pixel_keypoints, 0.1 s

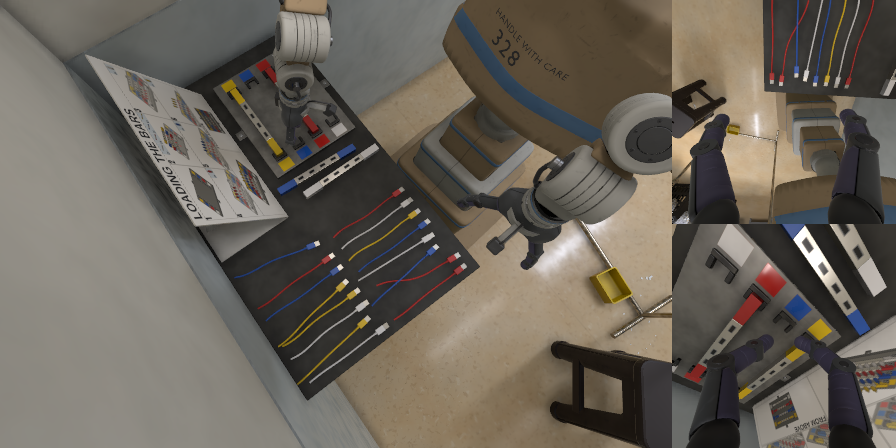R -97 -224 864, -10 22 97, -22 95 -24, 24, tips 0 -20 146, 0 20 146. L 277 15 627, 0 25 97, -66 -72 18, 126, tips 0 75 146, 0 -74 147. Base. Camera 860, 0 -25 -97

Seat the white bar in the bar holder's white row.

R474331494473358495474387493t500500500i500500500 L693483500626467500689558500 B500500500
